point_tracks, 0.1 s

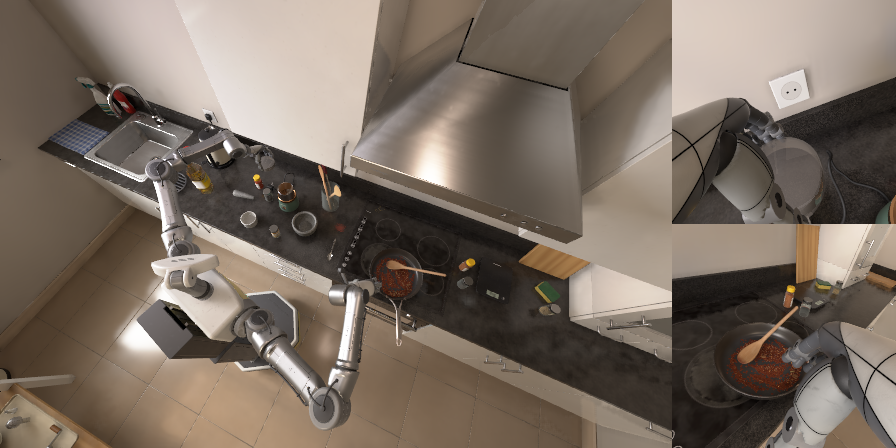R 120 257 1127, -3 8 100, 100 -2 4, 104, tips 9 -10 133, 25 110 136, 7 112 135, -11 113 132. L -389 -345 1425, 26 53 81, -33 84 -44, 88, tips 10 1 134, 25 -102 136, 6 -105 135, -12 -101 131. Base. Camera 1338, 2 -46 -89
0: (365.9, 285.1, 1.008)
1: (347.9, 281.0, 1.125)
2: (375.5, 280.2, 1.129)
3: (0.009, -0.010, 0.133)
4: (0.025, 0.110, 0.136)
5: (0.007, 0.112, 0.135)
6: (-0.011, 0.113, 0.132)
10: (255.2, 145.4, 1.328)
11: (261.7, 169.0, 1.401)
12: (270.3, 155.0, 1.448)
13: (0.010, 0.001, 0.134)
14: (0.025, -0.102, 0.136)
15: (0.006, -0.105, 0.135)
16: (-0.012, -0.101, 0.131)
base: (0.000, 0.000, 0.000)

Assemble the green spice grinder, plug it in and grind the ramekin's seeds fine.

0: (365.9, 285.1, 1.008)
1: (348.0, 281.0, 1.125)
2: (375.5, 280.2, 1.129)
3: (0.009, -0.010, 0.134)
4: (0.025, 0.112, 0.135)
5: (0.007, 0.113, 0.135)
6: (-0.011, 0.113, 0.131)
10: (261.3, 151.3, 1.310)
11: (266.6, 174.1, 1.386)
12: (276.1, 162.6, 1.425)
13: (0.009, -0.013, 0.135)
14: (0.024, -0.095, 0.137)
15: (0.006, -0.099, 0.135)
16: (-0.011, -0.099, 0.131)
